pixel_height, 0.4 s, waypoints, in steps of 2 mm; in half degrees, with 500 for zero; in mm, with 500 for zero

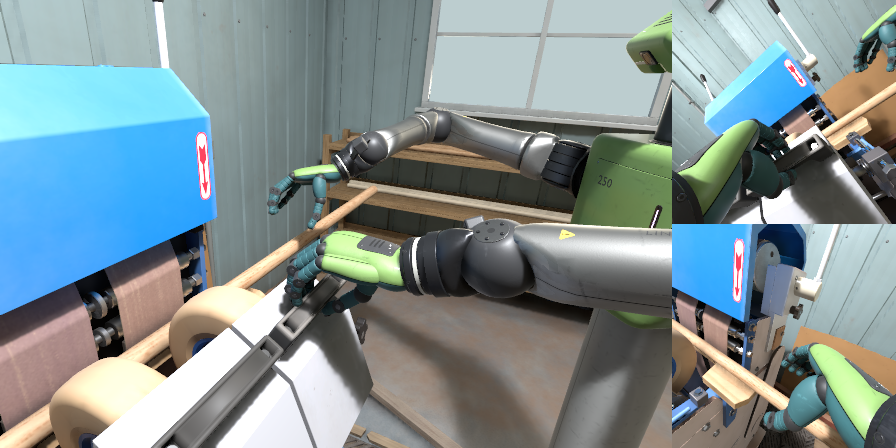R -79 291 780, -32 87 -38, -95 -27 18, 72, tips 15 4 125, 21 91 126, 4 90 125, -12 90 121, -27 89 109. L -11 265 425, -49 84 22, 77 54 -35, 20, tips 16 -29 124, 22 -64 126, 4 -65 125, -13 -65 121, -28 -61 109. Camera 1422, 2 37 93, 100 -4 0

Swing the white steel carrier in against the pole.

R292214566500500500499t500500500i500500500m500500500r500500500l499503499 L306287583497500493485t503473489i499516494m500508497r500503500l500501500
